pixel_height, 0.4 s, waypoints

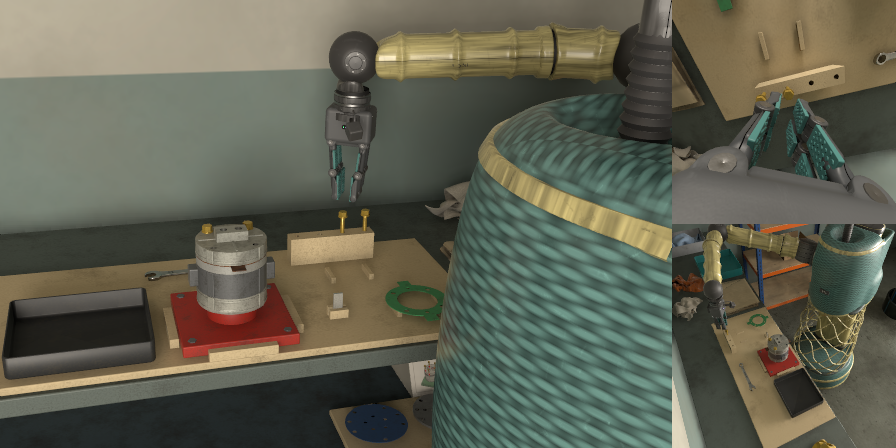R 37 499 1370, -1 100 1, -97 -2 24, 19. Base. Camera 642, 1 38 92, 100 -3 0

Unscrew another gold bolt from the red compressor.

R328161208499527499500 B500500500
